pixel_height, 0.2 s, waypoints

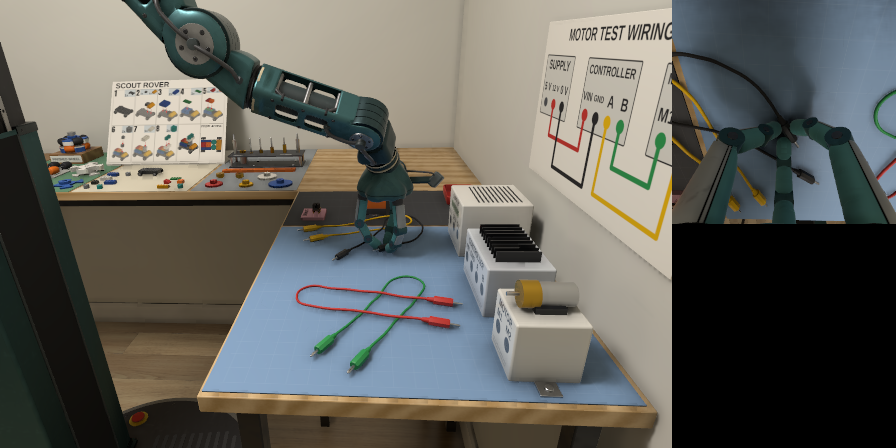R 80 348 733, 0 100 0, -53 0 -85, 13, tips 0 -13 152, 15 9 153, -12 7 152. Base. Camera 364, -1 39 92, 100 3 0

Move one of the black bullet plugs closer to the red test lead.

R383240017501496496487t500505498i492495497m505497498 B500500500
